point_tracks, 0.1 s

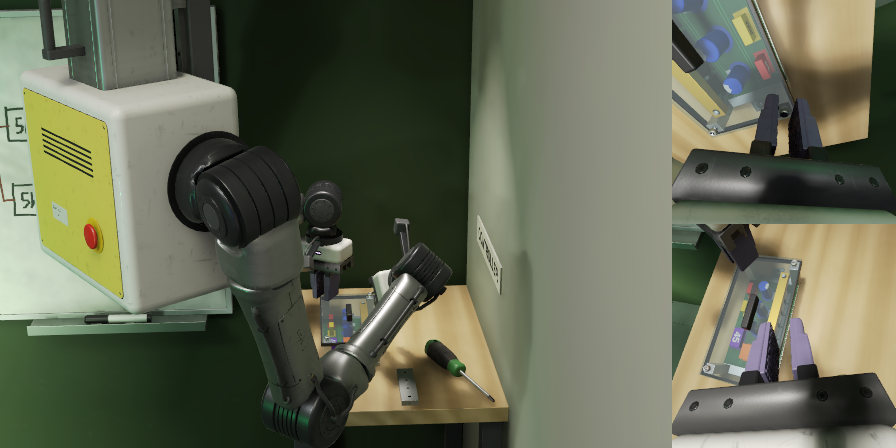R 91 125 1900, -28 27 92, 93 -15 33, 15. L -20 126 2037, 2 94 34, -87 -15 47, 15. Base. Camera 884, -2 -94 -34
0: (409.8, 278.8, 1.789)
1: (377.1, 295.6, 1.894)
2: (395.4, 292.3, 1.905)
10: (323.0, 230.1, 1.996)
11: (316.7, 287.8, 2.045)
12: (332.5, 291.1, 2.029)
base: (0.000, 0.000, 0.000)

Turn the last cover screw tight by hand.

0: (409.5, 278.7, 1.789)
1: (376.9, 295.6, 1.894)
2: (395.3, 292.3, 1.905)
10: (322.9, 230.3, 1.995)
11: (319.7, 288.9, 2.040)
12: (329.3, 290.4, 2.032)
